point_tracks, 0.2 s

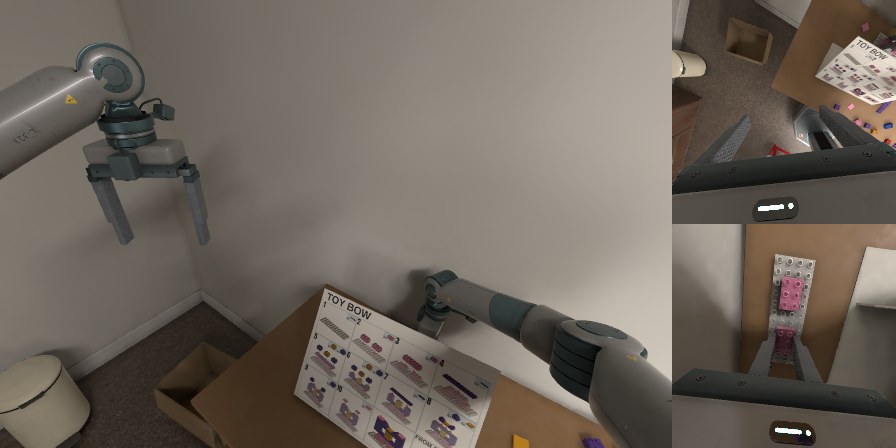R 271 381 898, 1 87 50, -59 41 -70, 30. L -303 21 540, 0 87 50, 100 1 -1, 128. Base. Camera 1569, 0 -86 -50
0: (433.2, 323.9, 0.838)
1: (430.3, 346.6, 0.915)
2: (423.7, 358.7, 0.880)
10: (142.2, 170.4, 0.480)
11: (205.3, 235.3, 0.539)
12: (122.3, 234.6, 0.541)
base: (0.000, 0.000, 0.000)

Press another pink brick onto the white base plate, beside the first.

0: (432.9, 324.3, 0.838)
1: (431.2, 345.0, 0.922)
2: (422.3, 361.4, 0.874)
10: (142.4, 170.4, 0.480)
11: (205.4, 235.3, 0.539)
12: (122.5, 234.5, 0.542)
